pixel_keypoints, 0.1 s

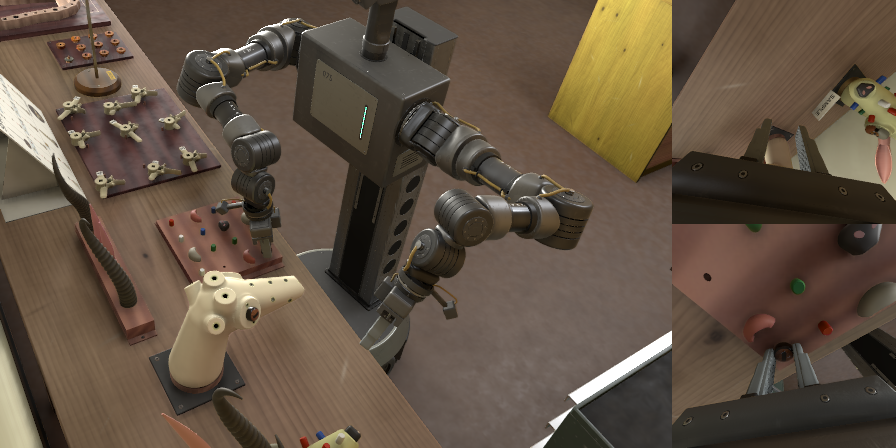R -167 58 1551, 7 70 71, -13 -70 70, 25. L 64 211 1193, -54 76 35, -30 21 -93, 34. Base. Camera 1162, 13 -72 -68

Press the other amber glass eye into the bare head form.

R423476495431534501431525489 L571597500 B500500500
